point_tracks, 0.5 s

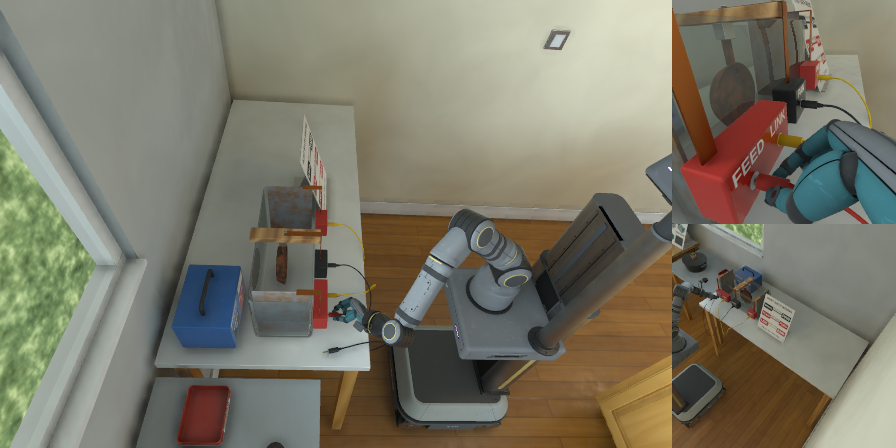R -2 261 1105, -78 41 47, 0 -76 65, 0, tips 11 32 103, 13 51 105, 6 38 53. Base. Camera 1906, 7 -65 -76
0: (368.8, 301.0, 1.049)
1: (334.2, 317.2, 1.098)
2: (334.2, 310.8, 1.112)
3: (0.011, 0.032, 0.103)
4: (0.013, 0.051, 0.105)
5: (0.006, 0.038, 0.053)
base: (0.000, 0.000, 0.000)

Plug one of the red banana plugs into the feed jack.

0: (367.0, 301.0, 1.049)
1: (332.4, 317.3, 1.098)
2: (332.4, 310.9, 1.111)
3: (0.019, 0.065, 0.081)
4: (0.022, 0.013, 0.079)
